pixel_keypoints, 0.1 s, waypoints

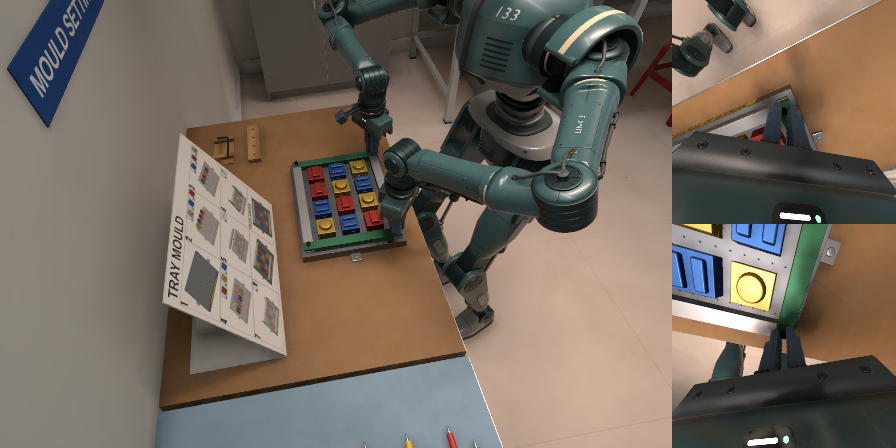R 97 -204 1192, 6 65 76, -60 -59 55, 9. L 143 6 1008, 7 65 76, -47 69 -55, 9. Base. Camera 832, -6 -65 -76

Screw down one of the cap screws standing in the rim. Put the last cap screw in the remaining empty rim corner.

R534331500535391501534383499 L562447501560511498559493505 B500500500
